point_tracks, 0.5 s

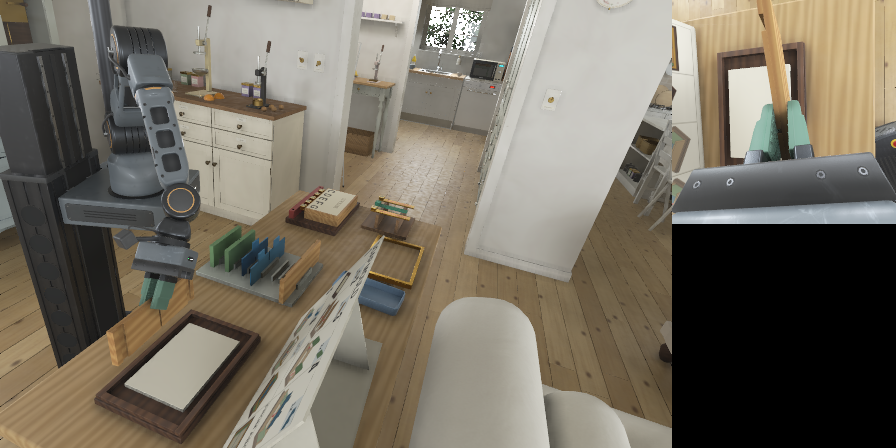R -331 142 710, -17 96 -23, -97 -13 19, 12. Base. Camera 615, 11 -88 -46
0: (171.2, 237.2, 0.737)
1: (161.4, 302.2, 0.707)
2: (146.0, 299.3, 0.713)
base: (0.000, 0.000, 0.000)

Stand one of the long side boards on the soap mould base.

0: (172.8, 251.7, 0.744)
1: (155.4, 315.5, 0.713)
2: (146.6, 313.0, 0.719)
